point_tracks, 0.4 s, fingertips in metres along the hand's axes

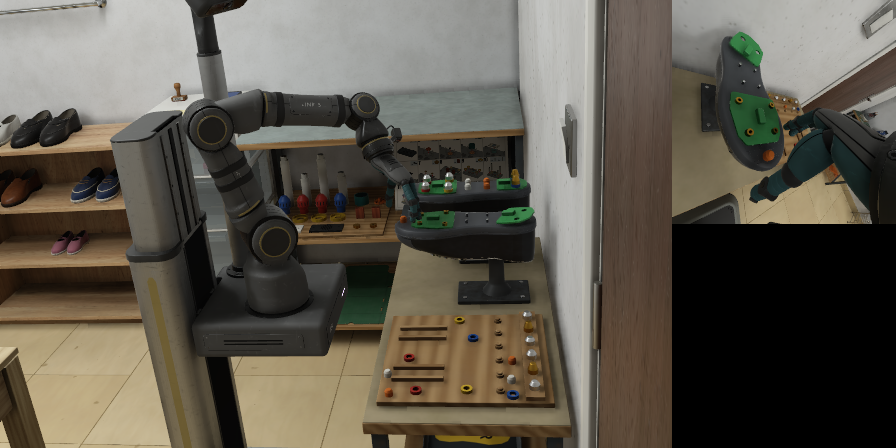R 135 -30 1599, 11 92 38, 50 28 -82, 81, tips 13 -10 103, 18 88 105, 4 88 105. Base. Camera 790, -11 -92 -38
0: (397.0, 151.8, 1.554)
1: (387.7, 202.0, 1.640)
2: (416.1, 215.1, 1.558)
3 thumb: (0.013, -0.010, 0.103)
4 index: (0.018, 0.088, 0.105)
5 middle: (0.004, 0.088, 0.105)
base: (0.000, 0.000, 0.000)

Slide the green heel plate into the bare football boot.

0: (399.0, 146.3, 1.549)
1: (391.3, 198.0, 1.629)
2: (416.4, 208.7, 1.560)
3 thumb: (0.013, 0.005, 0.104)
4 index: (0.018, 0.078, 0.105)
5 middle: (0.003, 0.078, 0.105)
